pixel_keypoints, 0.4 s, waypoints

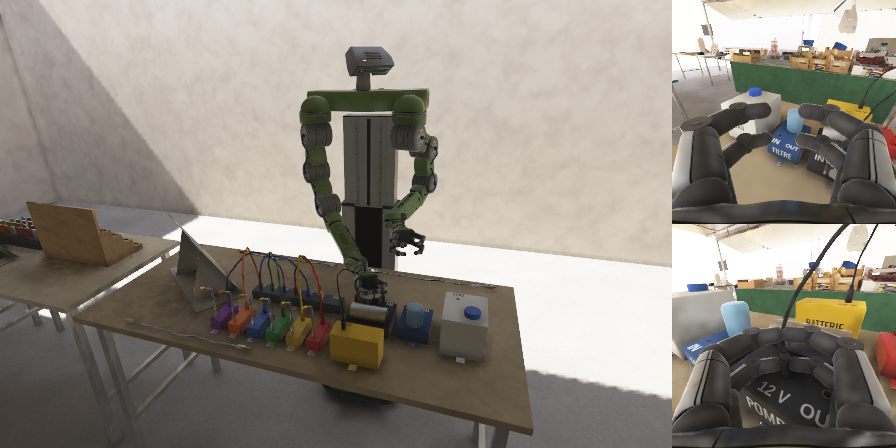R 134 255 1319, 21 38 -90, -98 11 -18, 0, tips 19 -8 130, 18 5 131, -18 12 129, -18 -11 130. L 268 94 1365, 12 43 -89, -99 7 -10, 26, tips 19 21 131, 18 -21 131, -18 -21 131, -18 21 131. Base. Camera 827, -3 -93 -38

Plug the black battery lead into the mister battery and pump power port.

R526578514541603517530606514t500489500i500513499m500505501r500493501 L565516498569540499579538498t500500500i500501500m500500500r500500500 B500500500
